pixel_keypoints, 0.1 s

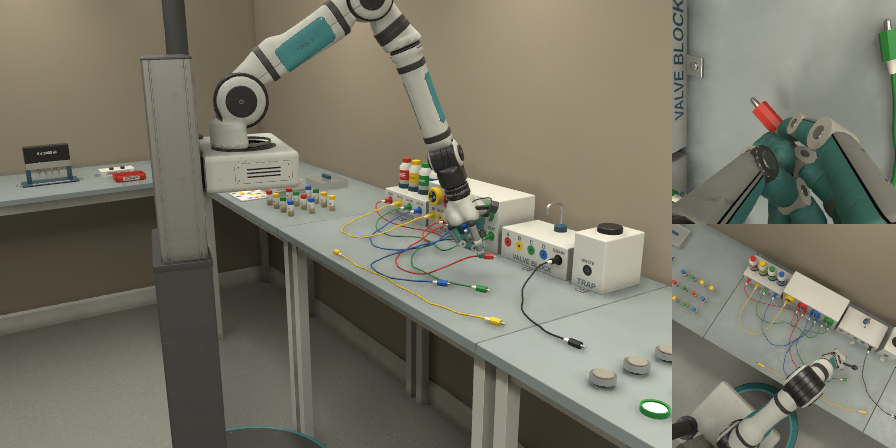R 351 68 1621, 36 90 23, -89 26 37, 19, tips 0 30 94, 8 -4 147, -4 -8 131, 6 -12 112, -10 -2 148. Base. Camera 578, -3 -96 -27

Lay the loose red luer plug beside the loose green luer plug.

R625472508649530515632539513t500498504i496501497m496497496r503498494l505500498
